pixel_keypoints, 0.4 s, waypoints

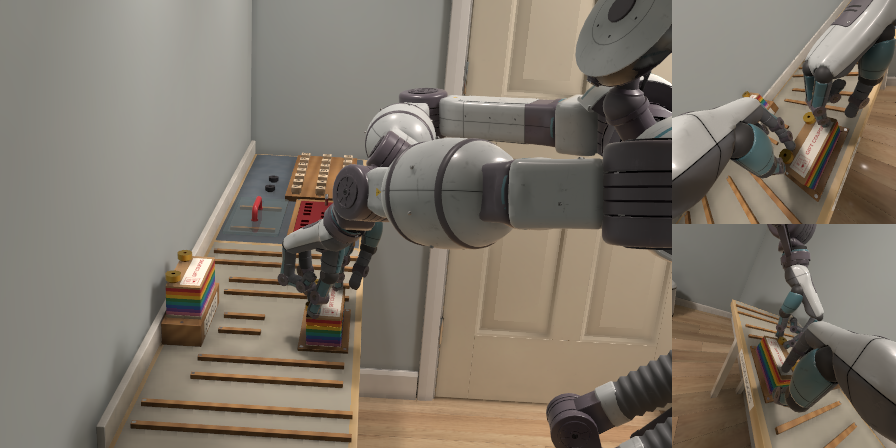R 19 98 1498, -18 98 10, -58 -2 -81, 17, tips 22 32 153, 23 84 155, 9 54 93. L -38 125 1390, -4 92 38, 79 26 -56, 0, tips 6 -44 153, 38 -71 155, 8 -56 97. Base. Camera 681, 4 -94 -35

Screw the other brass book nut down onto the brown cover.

R521486500514584500504585503t500500500i500497499m500500500 L478513500483617498468608503t510510500i492490500m500500499
